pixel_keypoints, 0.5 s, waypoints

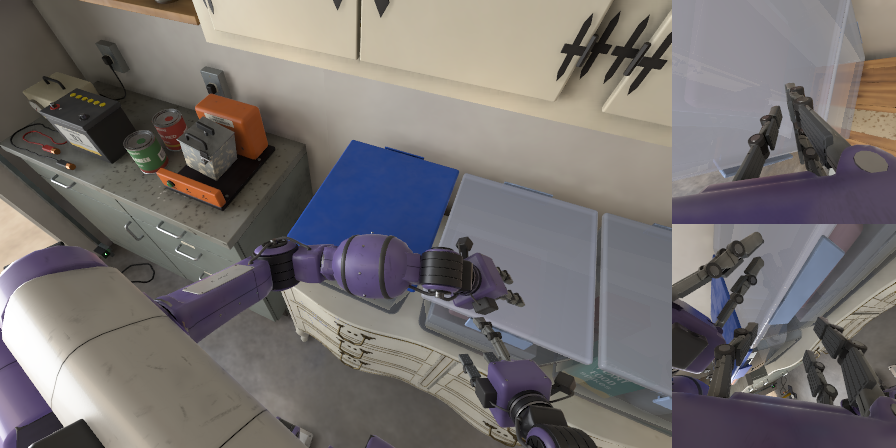R 299 246 681, -3 -27 96, 6 96 27, 76. L 374 151 727, 76 28 59, 63 -53 -57, 18. Camera 981, -4 -59 -81

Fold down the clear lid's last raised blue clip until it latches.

R702790365663676387660740391 L616547442660557438635576458
